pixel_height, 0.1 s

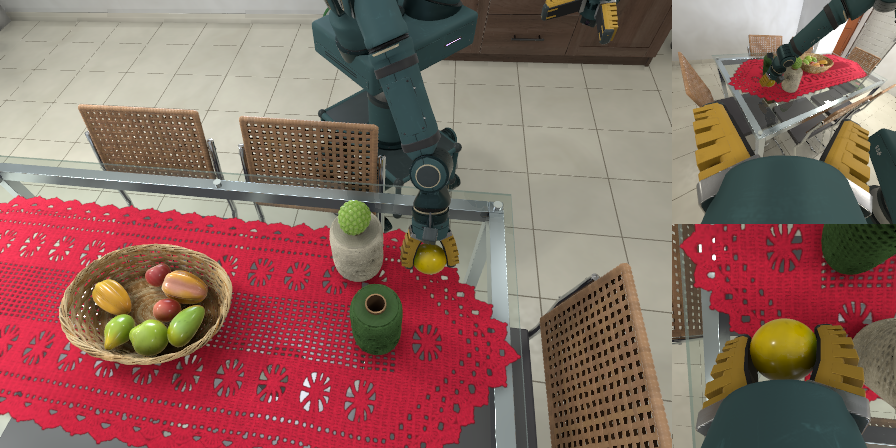R 120 767 449, 0 89 -46, -100 0 0, 60. L 425 507 815, -71 24 -67, -69 -4 72, 87. Camera 844, -7 81 58, 100 9 0

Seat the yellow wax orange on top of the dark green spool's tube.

R425257123499498500490 L572025337500500500501
